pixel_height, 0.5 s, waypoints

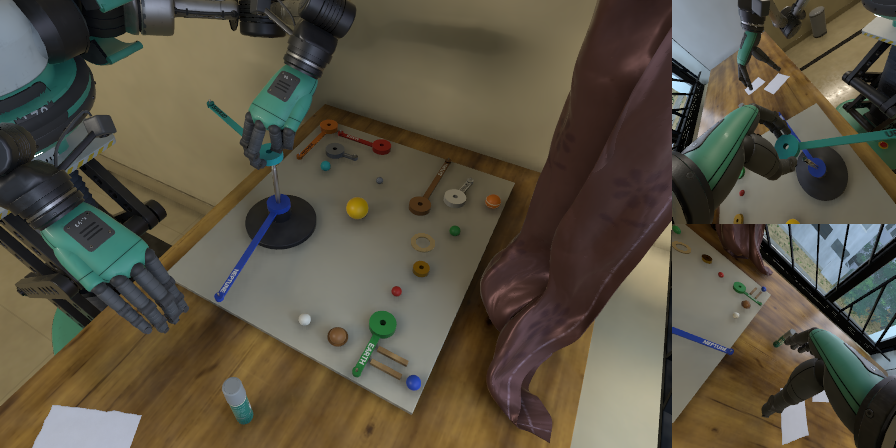R -248 470 317, 0 100 0, 86 0 -50, 96, tips 15 -12 123, 21 106 124, 4 106 125, -13 107 122, -28 104 102. L -109 431 558, -15 98 10, 53 0 85, 36, tips 14 -21 124, 24 -71 125, 6 -73 125, -10 -43 56, -22 -41 51. Base. Camera 641, 0 74 68, 100 0 0

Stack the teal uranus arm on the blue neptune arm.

R143288172 L268143205500500500485t503479495i498510498m500510497r500500500l500500500 B500500500
